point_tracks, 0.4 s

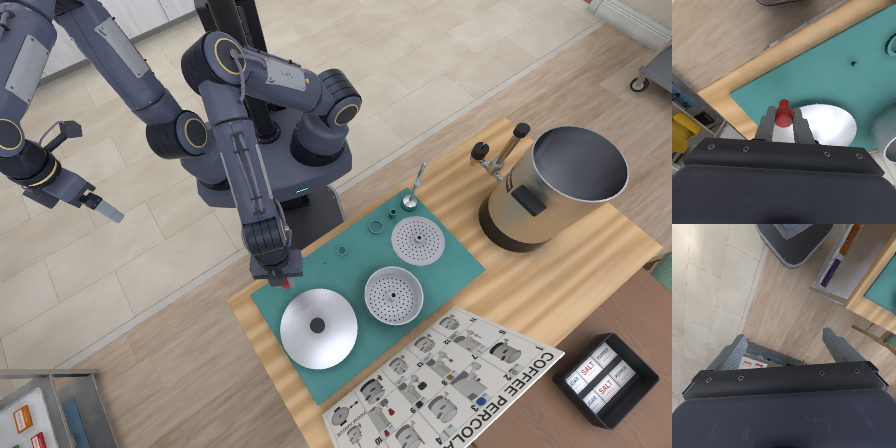R -496 -37 668, 4 40 91, 91 36 -20, 110. L -128 144 812, 4 55 83, 100 -7 -1, 24. Base. Camera 872, -3 -40 -91
0: (42.5, 172.8, 0.558)
1: (68.7, 193.8, 0.680)
2: (117.4, 216.3, 0.655)
10: (274.0, 258.6, 0.713)
11: (292.5, 280.4, 0.812)
12: (274.8, 281.6, 0.813)
base: (0.000, 0.000, 0.000)

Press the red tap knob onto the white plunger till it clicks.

0: (42.7, 172.5, 0.558)
1: (68.8, 193.5, 0.680)
2: (117.5, 216.0, 0.655)
10: (293.5, 221.3, 0.670)
11: (305.9, 249.3, 0.770)
12: (297.2, 250.4, 0.769)
